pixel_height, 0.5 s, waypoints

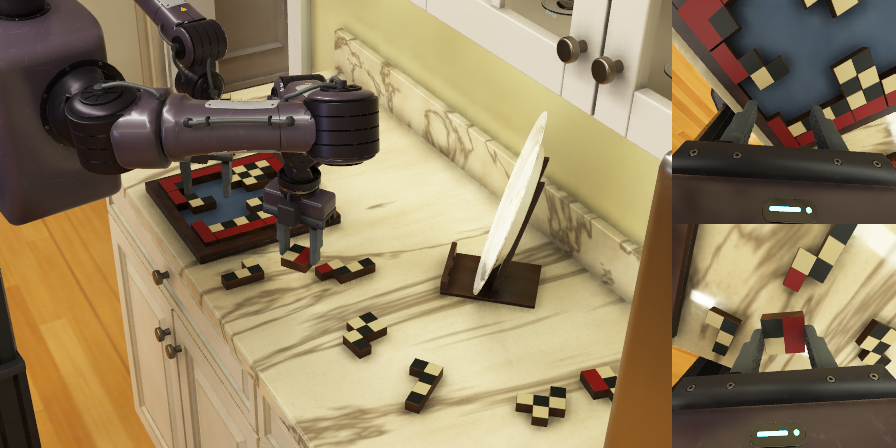R -57 1018 1444, -1 100 0, 89 1 -46, 46. L -231 1017 1643, 0 100 0, 99 0 -14, 61. Base. Camera 1096, 0 55 83, 100 0 0

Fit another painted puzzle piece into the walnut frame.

R297205079501440500489 L186200079500529501501 B500501500
